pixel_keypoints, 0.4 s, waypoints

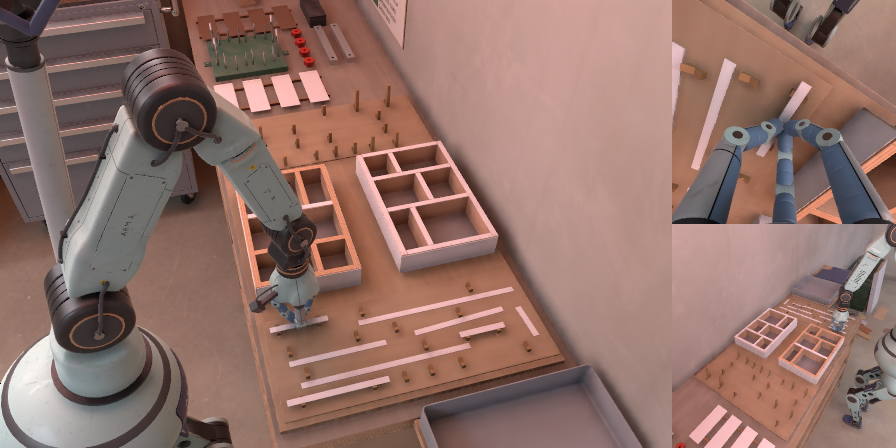R -77 186 1265, 2 72 70, -26 -67 70, 2, tips 0 -10 147, 7 5 147, -6 5 146. Base. Camera 1079, 0 -70 -72

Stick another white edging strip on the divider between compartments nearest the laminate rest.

R455538483461605486459597482t500507497i493495496m505496496 B500500500
